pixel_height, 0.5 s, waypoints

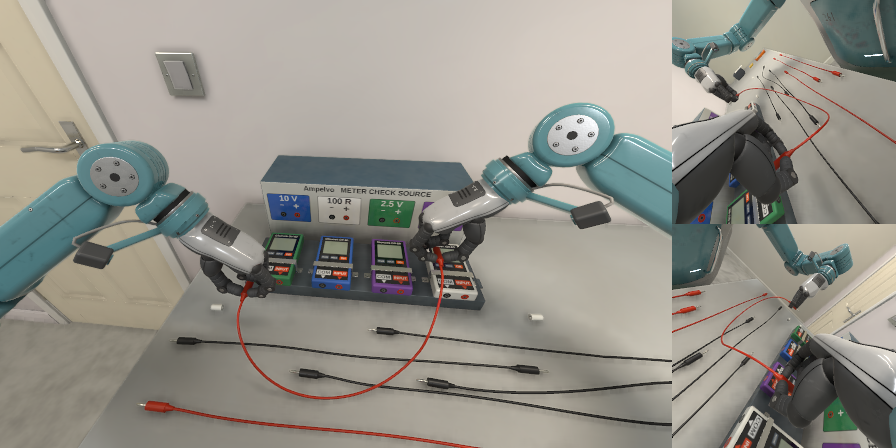R 161 299 289, 0 100 -1, -100 0 8, 0, tips 18 36 105, 19 56 108, 7 45 63. L -134 329 247, 0 100 1, -100 -1 9, 0, tips 18 -36 105, 19 -56 108, 7 -45 63. Base. Head 6 38. Camera 424, 0 61 79, 100 0 0

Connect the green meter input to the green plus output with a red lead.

R399236095501502500501t502513493i503486492m500499501 L269303045499501500501t502487493i503513492m500500501 B501501500
